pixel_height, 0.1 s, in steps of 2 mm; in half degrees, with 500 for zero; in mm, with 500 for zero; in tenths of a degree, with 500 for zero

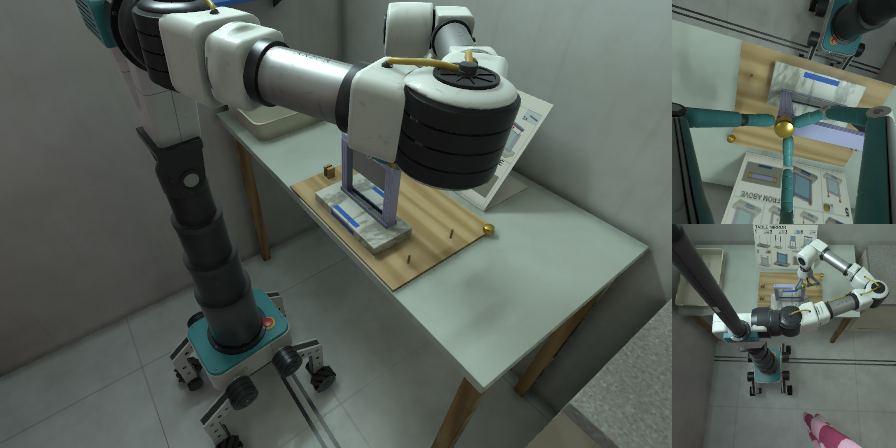R 116 493 684, 1 100 0, -33 0 94, 26, tips 0 -20 167, 14 11 167, -14 15 168. Base. Camera 1530, -1 69 73, 100 2 0

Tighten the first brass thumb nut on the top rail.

R393171518500500500515t500493500i510504500m492501500 B500500500
